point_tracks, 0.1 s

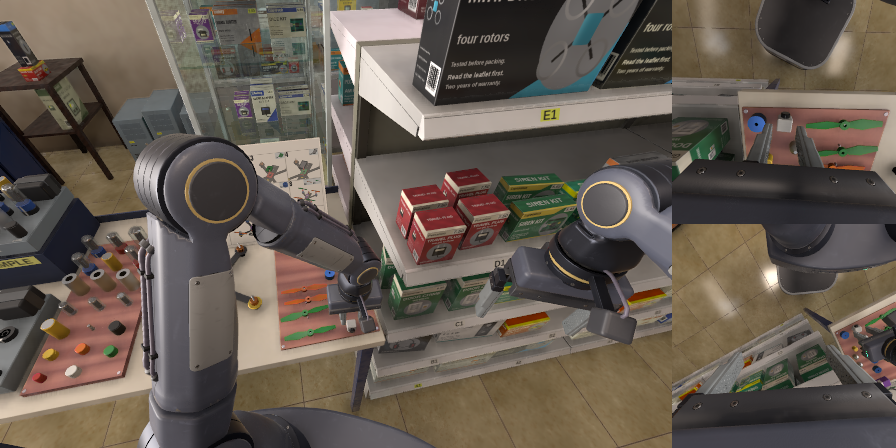R 275 134 423, 0 70 71, -97 -16 16, 110. L 38 221 687, 0 70 72, -99 9 -9, 31. Base. Camera 702, 0 -70 -72
0: (573.0, 266.3, 0.338)
1: (574.2, 325.1, 0.413)
2: (477.7, 306.1, 0.434)
10: (353.4, 289.8, 0.601)
11: (340.4, 318.2, 0.685)
12: (361.7, 315.6, 0.689)
base: (0.000, 0.000, 0.000)

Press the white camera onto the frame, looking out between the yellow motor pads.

0: (573.1, 266.5, 0.337)
1: (574.3, 325.1, 0.413)
2: (477.8, 306.2, 0.434)
10: (353.1, 292.5, 0.606)
11: (340.3, 320.3, 0.690)
12: (361.2, 317.9, 0.695)
